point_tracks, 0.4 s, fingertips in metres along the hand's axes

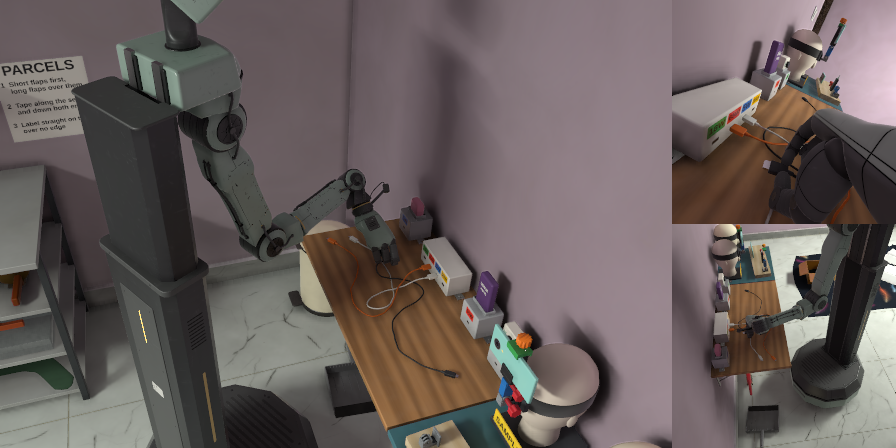R 160 111 1862, 25 80 55, 32 46 -83, 4, tips 23 40 129, 25 71 131, 8 54 76, -13 52 67. Base. Camera 1244, 2 -80 -60
0: (379.9, 228.4, 1.796)
1: (387.0, 258.3, 1.871)
2: (390.2, 262.4, 1.852)
3 thumb: (0.023, 0.040, 0.129)
4 index: (0.025, 0.071, 0.131)
5 middle: (0.008, 0.054, 0.076)
6 ring: (-0.013, 0.052, 0.067)
base: (0.000, 0.000, 0.000)

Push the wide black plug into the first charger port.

0: (387.7, 229.8, 1.809)
1: (394.9, 260.7, 1.879)
2: (396.8, 264.3, 1.862)
3 thumb: (0.024, 0.049, 0.124)
4 index: (0.026, 0.061, 0.125)
6 ring: (-0.013, 0.051, 0.067)
